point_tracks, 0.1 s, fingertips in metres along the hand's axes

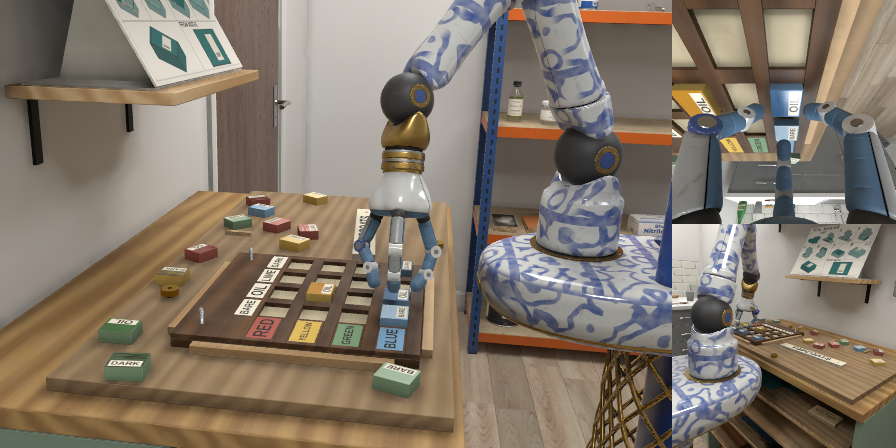R 82 78 965, -7 100 -1, 79 5 -61, 50, tips 0 -33 146, 29 16 147, -28 16 146. Base. Camera 418, 3 -96 -28
0: (399.9, 192.9, 0.967)
1: (373.2, 277.0, 0.986)
2: (415.9, 281.8, 0.944)
3 thumb: (0.000, -0.033, 0.146)
4 index: (0.029, 0.016, 0.147)
5 middle: (-0.028, 0.016, 0.146)
base: (0.000, 0.000, 0.000)

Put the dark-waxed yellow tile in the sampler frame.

0: (383.7, 185.0, 0.969)
1: (355.8, 267.6, 0.996)
2: (395.2, 274.3, 0.945)
3 thumb: (0.000, -0.035, 0.146)
4 index: (0.031, 0.017, 0.147)
5 middle: (-0.030, 0.017, 0.146)
